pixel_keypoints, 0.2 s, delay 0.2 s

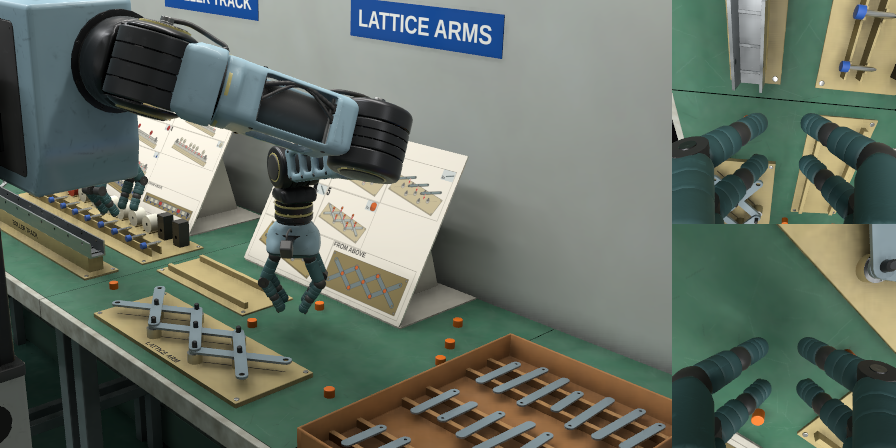R -68 121 1527, -2 95 31, -100 -5 8, 21, tips 19 -19 131, 19 18 131, -19 18 131, -19 -18 131. L -397 -35 1746, 10 97 23, 68 -24 69, 23, tips 19 20 131, 19 -20 131, -19 -20 132, -19 20 131. Base. Camera 662, 1 -95 -32

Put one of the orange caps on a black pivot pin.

R481498548493601545467598549t500499500i500501500m500501500r500499500 L273373500292467499274474501t500500500i500499500m500499500r500501500 B500500500
